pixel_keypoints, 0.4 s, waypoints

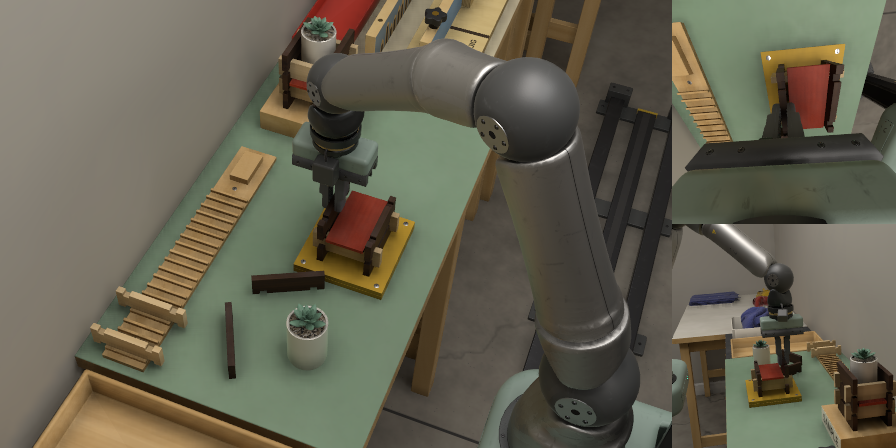R -3 -35 1403, -2 65 76, 93 29 -23, 8. Camera 1135, 2 -65 -76

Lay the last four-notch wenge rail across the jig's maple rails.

R498382505490466504503472506
